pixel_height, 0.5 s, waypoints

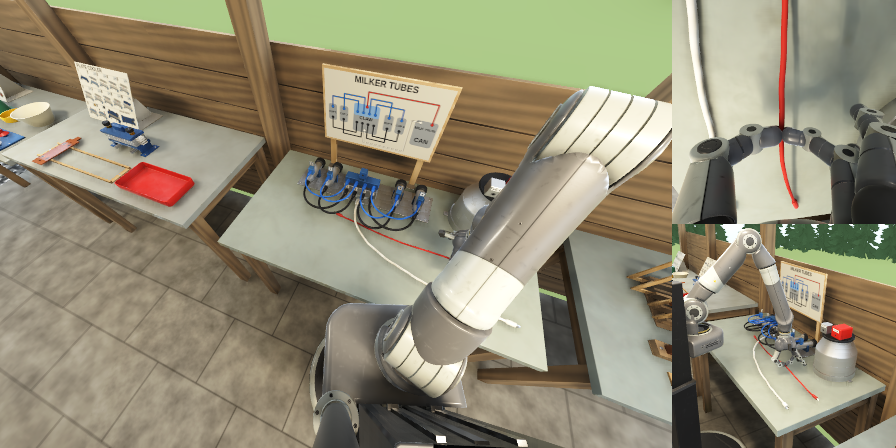R 455 803 377, 3 100 6, 50 -7 86, 0, tips 0 -14 158, 30 95 176, 0 7 161, -30 103 174. Base. Head 2 56. Camera 863, 0 83 56, 100 0 0

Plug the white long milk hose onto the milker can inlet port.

R446264004499499500500t500513491i500508496m500480484r500510494 B500500500 E500500
